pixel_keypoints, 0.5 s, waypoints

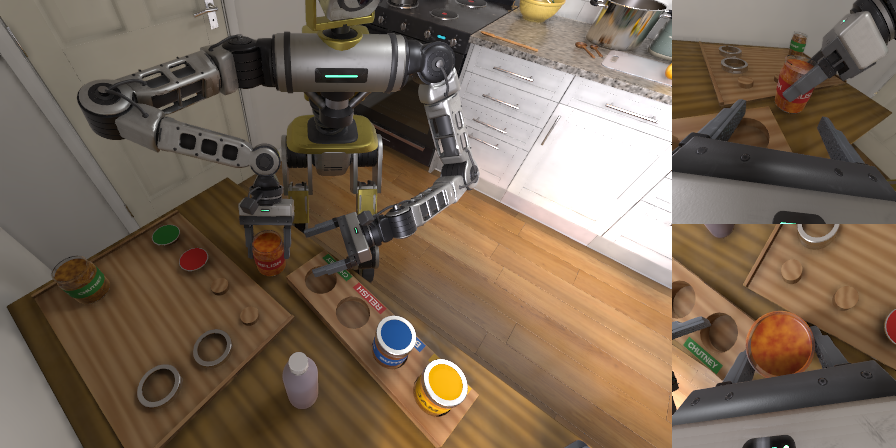R -152 64 727, -3 94 33, -100 -2 -4, 69. L -50 63 734, -95 32 4, -23 -75 62, 101. Base. Camera 674, 4 -65 -76

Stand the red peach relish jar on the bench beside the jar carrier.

R435474529453548527419547528 L518511509466502512471565512 B500500500
